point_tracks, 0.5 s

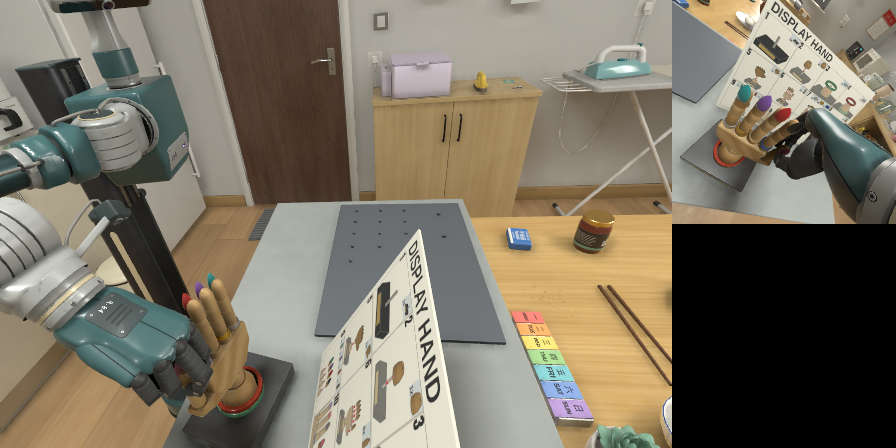R -173 177 392, 13 82 55, 96 3 -28, 8, tips 15 35 124, 24 57 125, 6 58 125, -10 42 57, -22 42 52. Base. Camera 513, -9 -83 -55
0: (137.6, 304.4, 0.326)
1: (174.8, 374.5, 0.396)
2: (195.1, 378.4, 0.388)
3: (0.015, 0.035, 0.124)
4: (0.024, 0.057, 0.125)
5: (0.006, 0.058, 0.125)
6: (-0.010, 0.042, 0.057)
7: (-0.022, 0.042, 0.052)
base: (0.000, 0.000, 0.000)

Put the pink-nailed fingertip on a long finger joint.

0: (138.3, 305.3, 0.326)
1: (173.2, 374.8, 0.397)
2: (197.6, 379.5, 0.387)
3: (0.015, 0.032, 0.124)
4: (0.024, 0.060, 0.126)
5: (0.006, 0.062, 0.125)
6: (-0.010, 0.043, 0.057)
7: (-0.021, 0.042, 0.052)
